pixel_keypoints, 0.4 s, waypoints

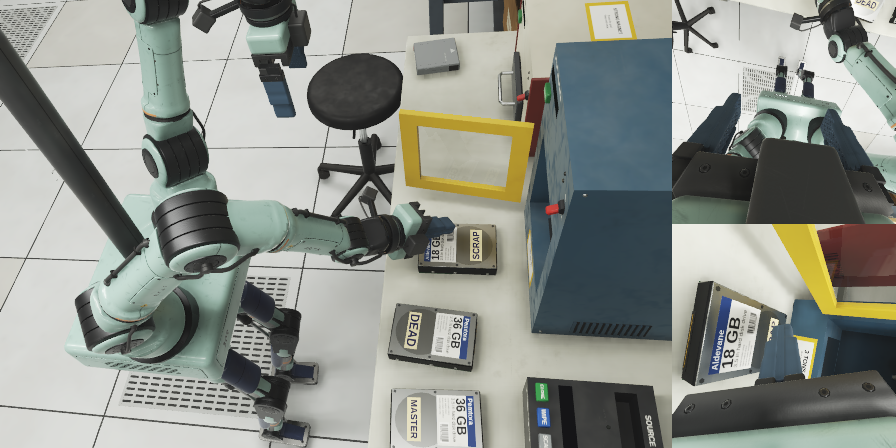R 204 3 1059, 84 -11 53, 29 -74 -60, 0. L -67 -207 841, 16 56 82, -13 83 -54, 94. Camera 981, -16 -56 -82

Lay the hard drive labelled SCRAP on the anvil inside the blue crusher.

R559521531609511522613500521 L434187500
